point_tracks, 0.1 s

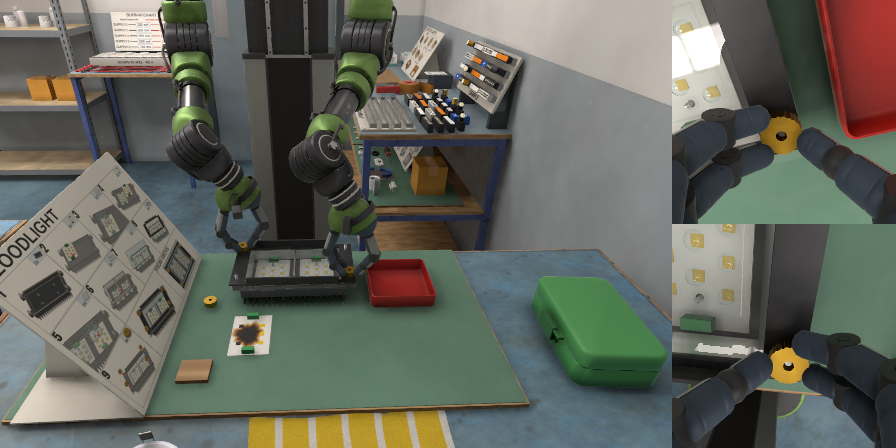R -199 40 929, -2 86 50, -97 12 -23, 14, tips 0 -15 144, 12 13 145, -12 18 147. L 28 87 854, -2 86 51, 95 17 -26, 14, tips 0 16 144, 12 -17 146, -12 -13 145. Base. Camera 1347, 1 -87 -50
0: (236.9, 191.3, 0.868)
1: (250.3, 240.6, 0.932)
2: (234.4, 242.6, 0.925)
3: (0.000, -0.015, 0.144)
4: (0.012, 0.013, 0.145)
5: (-0.012, 0.018, 0.147)
10: (351.7, 214.0, 0.793)
11: (357.5, 268.7, 0.849)
12: (341.0, 265.2, 0.858)
13: (0.000, 0.016, 0.144)
14: (0.012, -0.017, 0.146)
15: (-0.012, -0.013, 0.145)
base: (0.000, 0.000, 0.000)

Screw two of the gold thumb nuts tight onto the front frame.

0: (236.2, 191.1, 0.870)
1: (246.0, 242.4, 0.927)
2: (237.7, 240.5, 0.933)
3: (0.000, -0.003, 0.139)
4: (0.012, 0.008, 0.143)
5: (-0.012, 0.003, 0.141)
10: (351.0, 213.2, 0.795)
11: (352.0, 268.7, 0.848)
12: (345.8, 263.7, 0.862)
13: (0.000, 0.002, 0.139)
14: (0.012, -0.004, 0.141)
15: (-0.012, -0.006, 0.142)
